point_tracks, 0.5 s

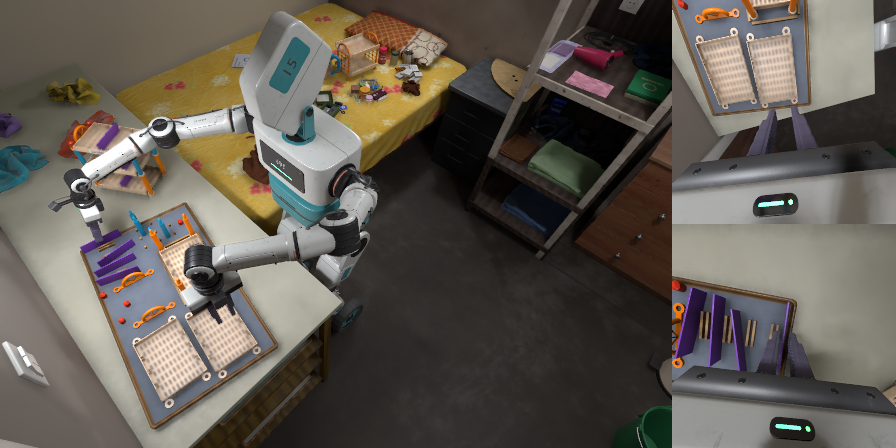R -856 44 1380, -19 69 70, -62 -64 46, 17. L -292 236 1008, -3 60 80, 79 -47 39, 27. Base. Camera 1218, 3 -60 -80
0: (88.1, 211.4, 1.297)
1: (98.3, 238.6, 1.372)
2: (94.9, 231.9, 1.389)
10: (213.6, 292.2, 0.912)
11: (231.6, 308.1, 1.017)
12: (215.3, 318.2, 0.999)
base: (0.000, 0.000, 0.000)

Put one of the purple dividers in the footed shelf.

0: (90.3, 214.2, 1.309)
1: (99.5, 239.4, 1.388)
2: (97.6, 235.8, 1.397)
10: (213.5, 292.2, 0.912)
11: (231.6, 308.1, 1.017)
12: (215.2, 318.2, 0.999)
